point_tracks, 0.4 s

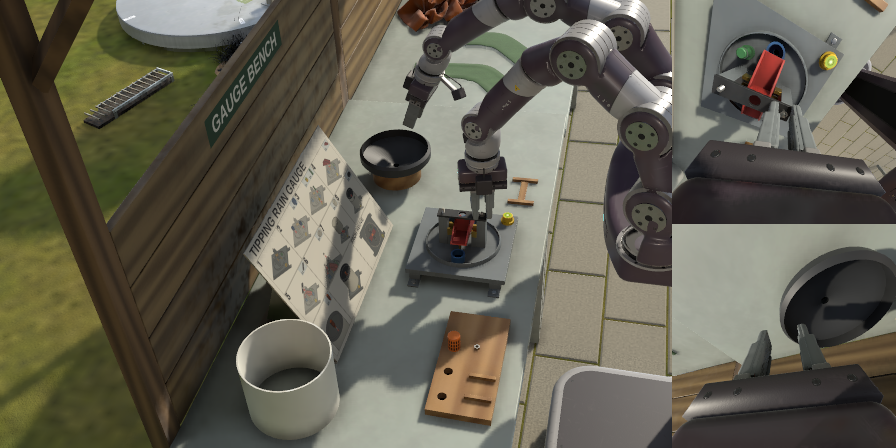R 188 -261 2079, -20 65 73, -43 61 -66, 39. L 306 -27 1784, 11 76 64, 99 -6 -9, 17. Base. Camera 1274, -11 -76 -64
0: (425.8, 77.8, 1.991)
1: (416.4, 109.6, 2.098)
2: (407.6, 122.4, 2.059)
10: (481.1, 163.9, 1.707)
11: (490.0, 209.5, 1.782)
12: (472.1, 210.7, 1.786)
base: (0.000, 0.000, 0.000)

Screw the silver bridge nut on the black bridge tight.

0: (425.7, 77.8, 1.991)
1: (416.4, 109.7, 2.098)
2: (407.5, 122.5, 2.059)
10: (481.2, 164.2, 1.708)
11: (488.9, 207.6, 1.789)
12: (473.3, 213.3, 1.780)
